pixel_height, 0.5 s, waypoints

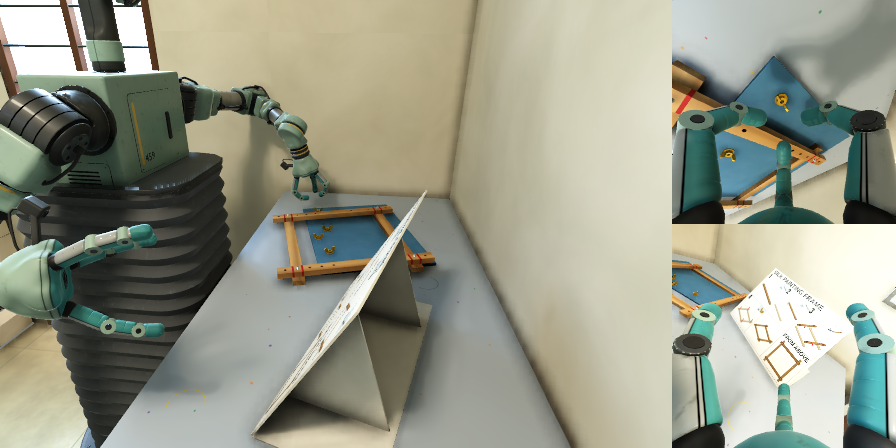R -245 256 428, 91 7 41, 41 4 -91, 142, tips 0 -82 147, 71 41 147, -71 41 147. L -65 431 1207, 28 95 11, 4 -13 99, 42, tips 0 29 133, 25 -15 133, -25 -14 132. Base. Camera 500, 1 41 91, 100 -1 0

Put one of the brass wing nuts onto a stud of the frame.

R146267244500500500500 L317209017487500533500t500500500i499500500m500499500 B500500500
